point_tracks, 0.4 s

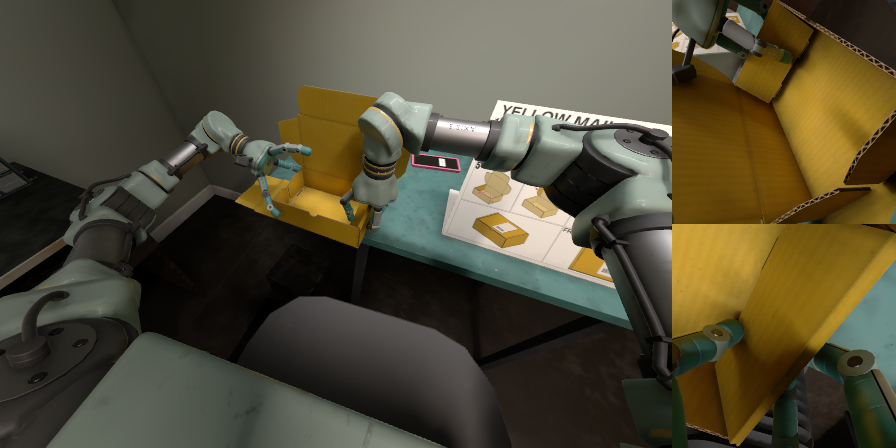R 78 -4 541, -2 65 76, 92 31 -24, 24, tips 0 -42 146, 7 6 144, -7 5 144. L -92 -107 570, 86 51 5, -50 86 -13, 142, tips 0 98 136, 84 -48 137, -84 -49 138. Base. Head 17 49. Camera 441, 0 -66 -76
0: (374.9, 182.1, 0.450)
1: (358.7, 218.5, 0.546)
2: (376.1, 224.1, 0.536)
3: (0.000, -0.042, 0.146)
4: (0.007, 0.006, 0.144)
5: (-0.007, 0.005, 0.144)
10: (257.6, 155.9, 0.563)
11: (282.1, 207.8, 0.559)
12: (315.4, 154.7, 0.580)
13: (0.000, 0.098, 0.136)
14: (0.084, -0.048, 0.137)
15: (-0.084, -0.049, 0.138)
base: (0.000, 0.000, 0.000)
head: (0.300, 0.851)

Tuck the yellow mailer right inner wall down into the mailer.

0: (375.2, 181.3, 0.448)
1: (362.1, 219.1, 0.543)
2: (375.0, 223.1, 0.535)
3: (0.000, -0.029, 0.144)
4: (-0.006, -0.004, 0.137)
5: (0.006, -0.004, 0.137)
10: (257.8, 156.1, 0.563)
11: (282.2, 207.9, 0.559)
12: (315.5, 154.8, 0.580)
13: (0.000, 0.097, 0.137)
15: (-0.081, -0.046, 0.140)
